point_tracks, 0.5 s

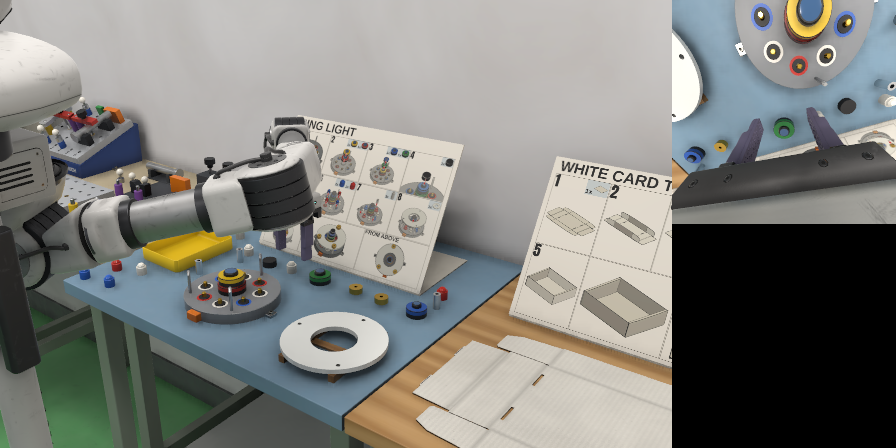R -82 46 1400, 1 92 38, -72 -26 65, 62. Base. Camera 668, -2 -92 -38
0: (290.6, 188.4, 1.354)
1: (307.2, 253.3, 1.373)
2: (278.4, 241.3, 1.426)
base: (0.000, 0.000, 0.000)

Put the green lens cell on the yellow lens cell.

0: (316.3, 203.3, 1.401)
1: (332.3, 265.8, 1.421)
2: (303.6, 253.7, 1.474)
